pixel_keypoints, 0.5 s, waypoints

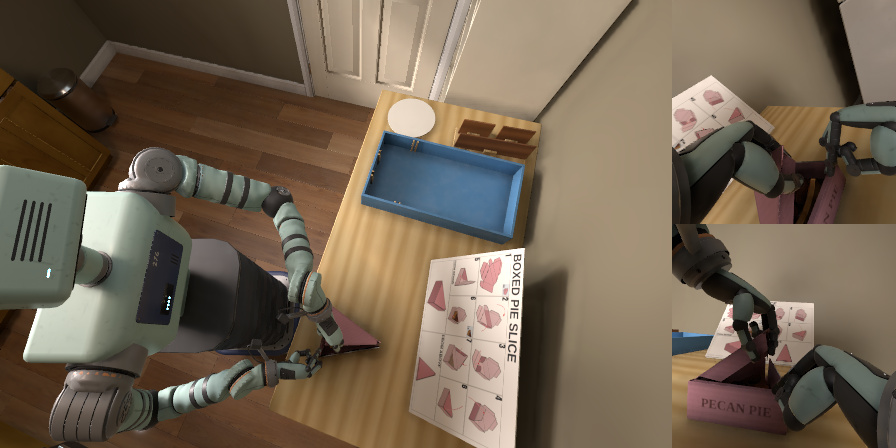R -49 344 852, 62 -32 72, 78 26 -57, 0, tips 18 37 68, 14 40 105, 5 37 62. L -14 308 819, -2 56 82, -71 -59 39, 11, tips 13 -22 105, 13 -54 105, 5 -37 58. Base. Camera 971, -6 -34 -94

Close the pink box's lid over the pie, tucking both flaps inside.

R450733504478685504484691504t501501501i500499499 L484683517490676527496686533t500499500i500499500m500500502 B500500500
